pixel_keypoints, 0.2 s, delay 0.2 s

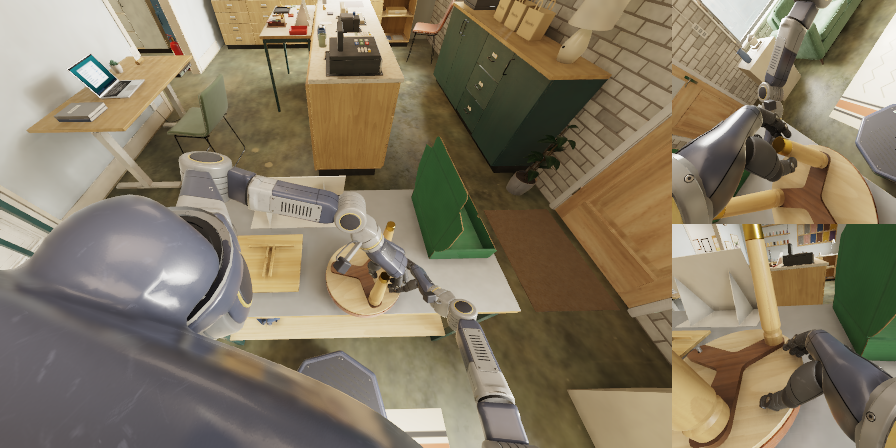R 206 186 787, -67 22 71, 16 -89 43, 84, tips 22 -1 125, 21 98 126, 4 98 125, -9 99 121, -28 99 105. L 127 146 599, 0 58 82, -90 -35 26, 32, tips 15 -24 124, 24 -70 126, 7 -70 125, -10 -41 62, -21 -39 57. Base. Head 32 54. Camera 828, -1 -58 -82

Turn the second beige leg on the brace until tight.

R589576508555605503557556510t493497499i500499500m500500500r496499501l500500500 L556549501539583484554578515t500501500i499500500m500499500r500500503l500500502 B500500500 E500500
